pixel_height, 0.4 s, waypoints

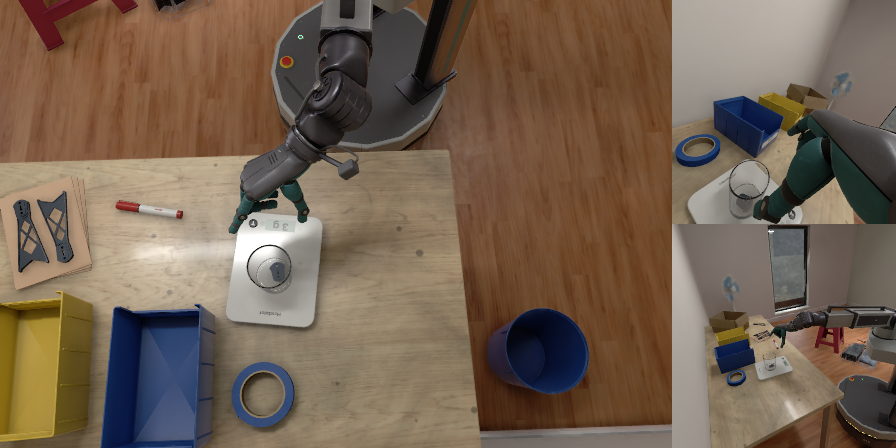R -109 791 246, -9 88 -46, -94 -24 -26, 65, tips 15 -10 122, 16 103 119, 6 37 87, -8 31 78, -18 32 70. Camera 1003, 0 96 29, 100 0 0

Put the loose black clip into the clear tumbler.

done
